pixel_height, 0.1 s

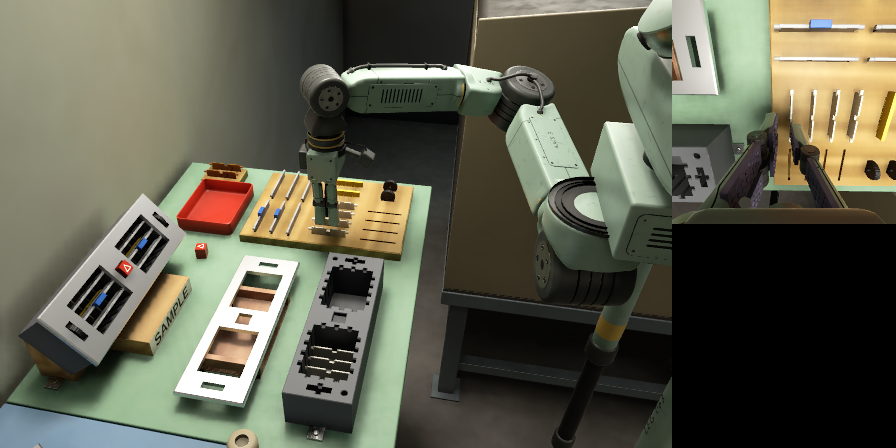R -25 643 882, 0 100 -1, 21 1 98, 14. Base. Camera 706, -1 61 80, 100 2 0

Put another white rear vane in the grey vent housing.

R327215047501500500500 B500500500
